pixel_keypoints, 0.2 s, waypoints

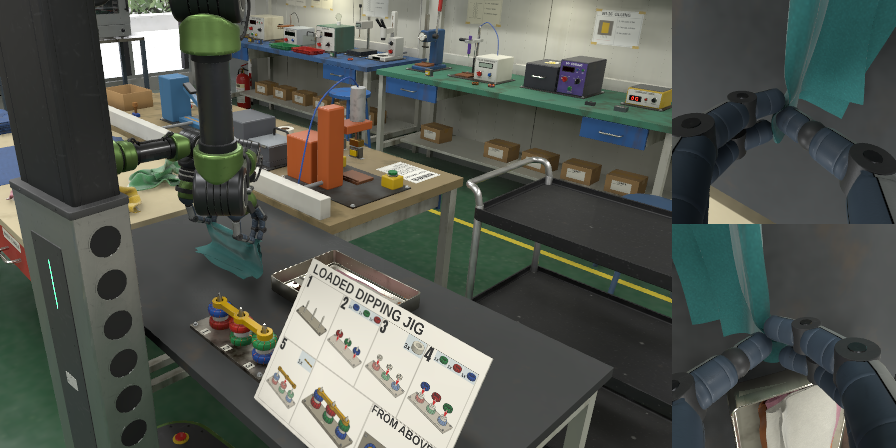R -217 30 1656, 26 72 65, 61 -64 46, 0, tips 0 -17 143, 12 -4 144, -12 3 144. L -370 -14 1785, 26 71 65, -61 64 -46, 0, tips 0 4 144, 12 -8 147, -12 -13 145. Base. Camera 814, 2 -91 -41

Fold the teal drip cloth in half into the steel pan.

R409470511422523509427516509t500501499i500498499m500500500 L361448509374498507379492507t500496498i500507497m500501499 B500500500
